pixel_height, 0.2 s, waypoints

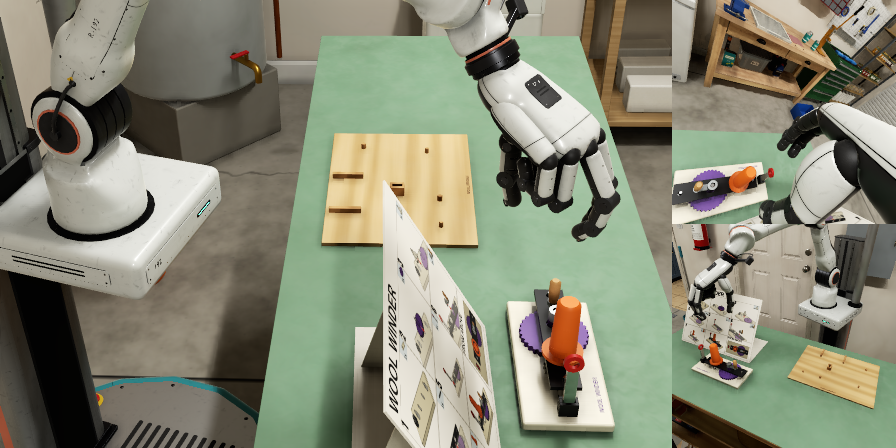R 248 696 1000, 1 100 0, 77 -1 -64, 80, tips 21 15 177, 34 116 178, 9 117 178, -14 57 94, -30 56 85. Base. Camera 981, -1 58 81, 100 2 0

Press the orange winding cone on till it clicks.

done
